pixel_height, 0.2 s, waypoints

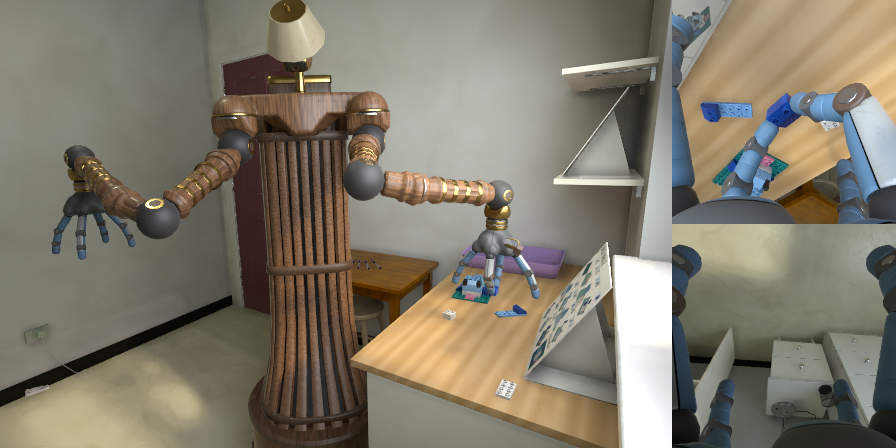R -802 280 1189, 0 100 0, 26 0 -97, 195, tips 0 -110 179, 109 0 179, 0 109 179, -109 0 179. L 465 428 1084, -1 100 0, -60 -1 -80, 25, tips 0 22 177, 115 0 177, 0 -22 178, -116 0 176. Base. Camera 566, -1 20 98, 100 4 0

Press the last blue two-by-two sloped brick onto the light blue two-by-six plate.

R094245286 L496286128501482499486t500479487i500500500m500530480r500500500 B500500499
